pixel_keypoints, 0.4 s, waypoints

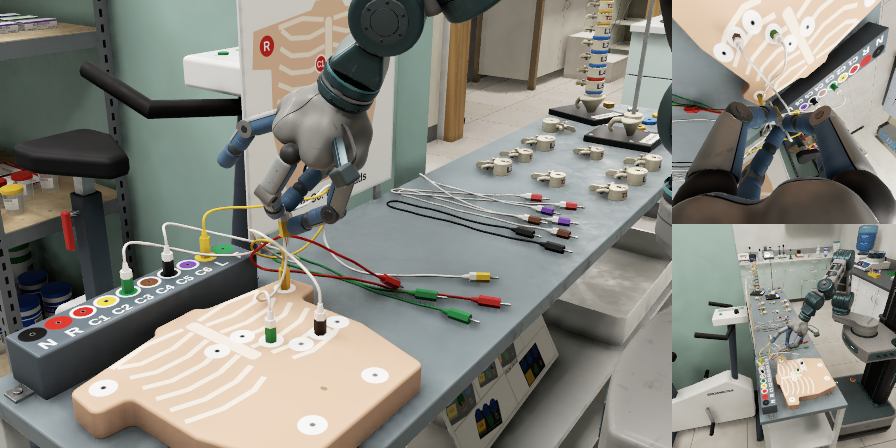R -61 -22 810, -43 68 60, -72 -65 22, 94, tips 0 -25 160, 10 0 153, 0 87 158, -10 0 154. Base. Camera 459, 0 -92 -39

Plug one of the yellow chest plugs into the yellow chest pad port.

R443407404433567434390442449t500501499i490500495m500500500r510500494 B500500500
